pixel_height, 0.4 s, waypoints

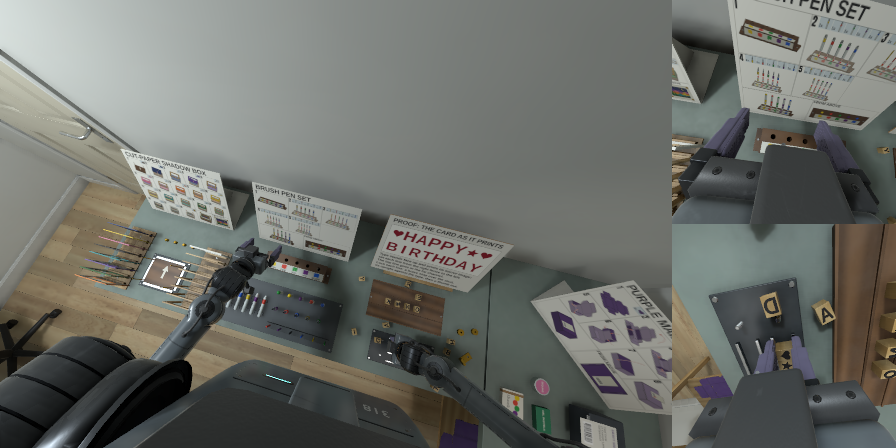R 223 973 -169, -4 100 1, 26 0 97, 23. L -250 776 173, 18 74 65, 96 0 -26, 94. Base. Camera 1005, 0 95 31, 100 0 0

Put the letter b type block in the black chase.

R393343037500500500510 L264245229 B500500500
